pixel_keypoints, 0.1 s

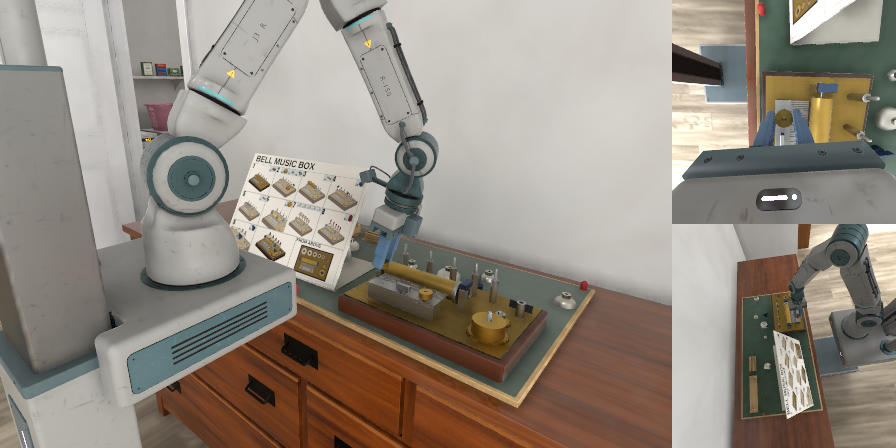R 94 70 835, -22 86 46, 58 -26 77, 24. Base. Camera 462, 0 -95 -31

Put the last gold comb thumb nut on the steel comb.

R562483503540565506548557498 B500500500
